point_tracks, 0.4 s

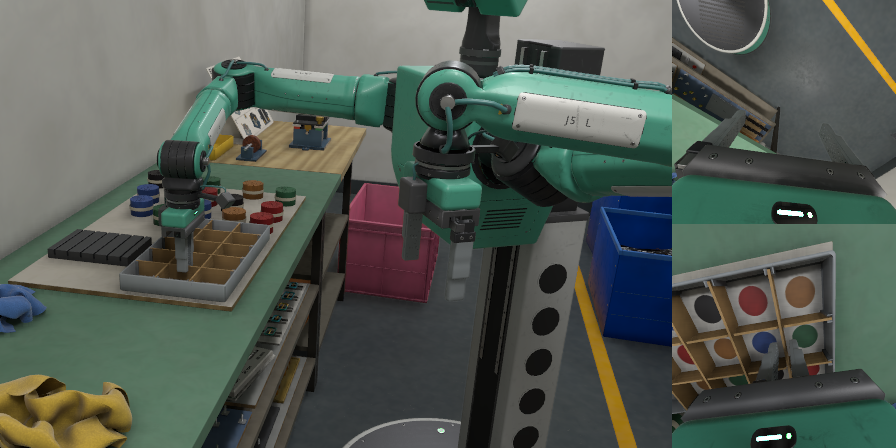R -296 77 1355, -5 94 34, -15 33 -93, 17. L 115 54 835, -5 94 34, 32 34 -89, 110. Base. Camera 594, 5 -94 -34
0: (182.4, 203.9, 1.315)
1: (187.2, 258.6, 1.372)
2: (180.6, 265.7, 1.338)
10: (440.6, 171.9, 0.794)
11: (456.0, 290.6, 0.777)
12: (408.3, 248.0, 0.893)
base: (0.000, 0.000, 0.000)

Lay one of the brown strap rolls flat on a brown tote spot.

0: (191.5, 176.1, 1.352)
1: (198.8, 227.5, 1.427)
2: (186.5, 239.8, 1.359)
10: (440.7, 172.2, 0.794)
11: (456.1, 291.0, 0.777)
12: (408.4, 248.4, 0.892)
